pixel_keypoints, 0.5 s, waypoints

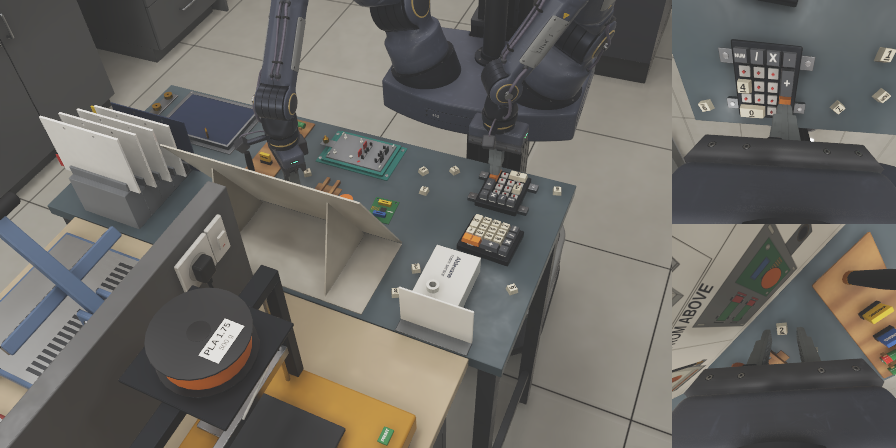R -96 -90 1567, 10 68 73, -40 -64 65, 36. L 341 -120 1521, 11 68 73, -88 -27 38, 0. Camera 1106, -11 -68 -73

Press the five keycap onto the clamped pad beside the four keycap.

R447376499 L632331499617398499643397500
